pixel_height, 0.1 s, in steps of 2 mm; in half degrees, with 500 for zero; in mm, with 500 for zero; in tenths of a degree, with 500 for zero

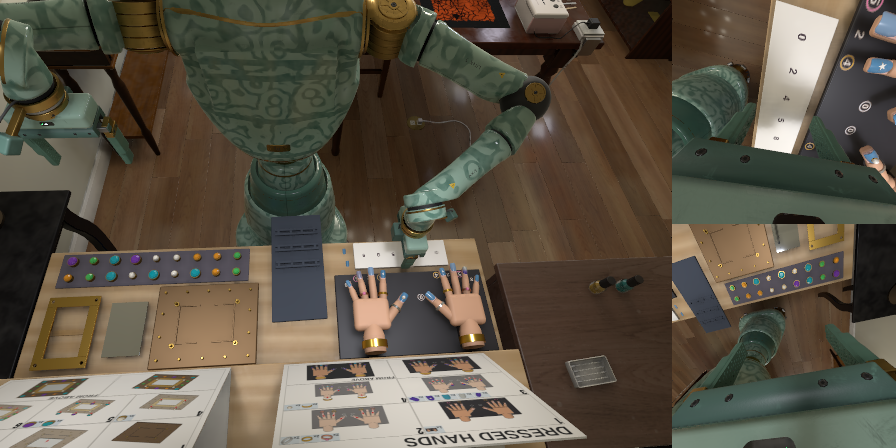R -390 540 408, 1 100 1, -100 1 -6, 110. L 213 859 393, 0 100 0, 6 0 -100, 76. Base. Camera 1682, 5 88 47, 100 -5 0

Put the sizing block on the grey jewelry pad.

L402249407 B500500500
